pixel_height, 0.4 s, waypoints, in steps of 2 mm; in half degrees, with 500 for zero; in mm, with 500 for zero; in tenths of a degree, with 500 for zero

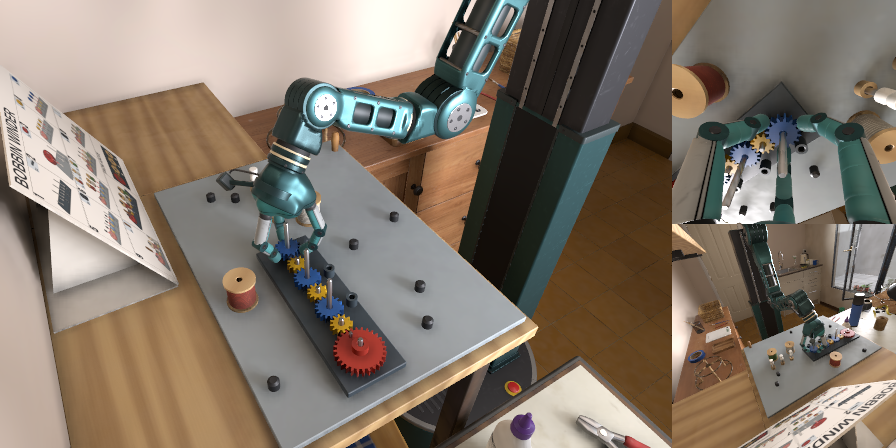R -73 565 588, 0 100 0, 63 0 78, 38, tips 0 -29 152, 23 13 152, -24 14 152. Base. Camera 1537, 1 66 75, 100 -1 0

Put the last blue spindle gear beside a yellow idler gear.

R287247483500502501485t500508497i495494498m508491496 B500500500
